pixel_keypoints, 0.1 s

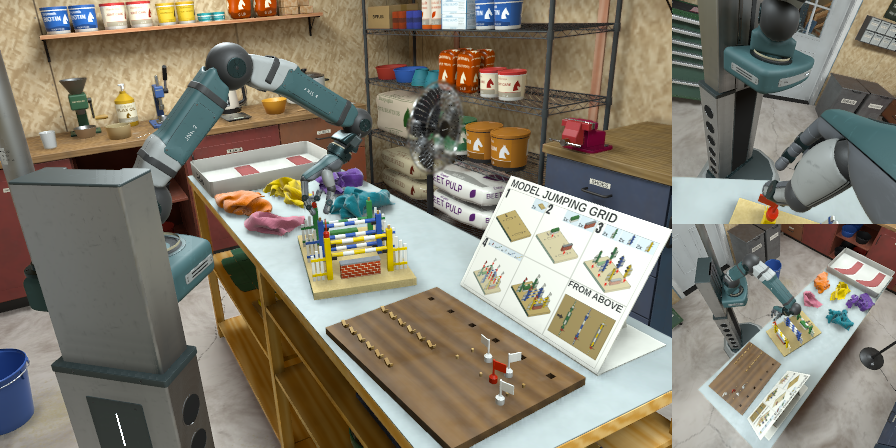R -41 -36 1343, 9 99 -5, -100 9 3, 8, tips 15 31 124, 16 63 125, 7 44 74. Base. Camera 684, -7 -93 -37

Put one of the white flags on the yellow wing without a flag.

R481409496493479490480482494t500496500i500504500m500500500 B500500500
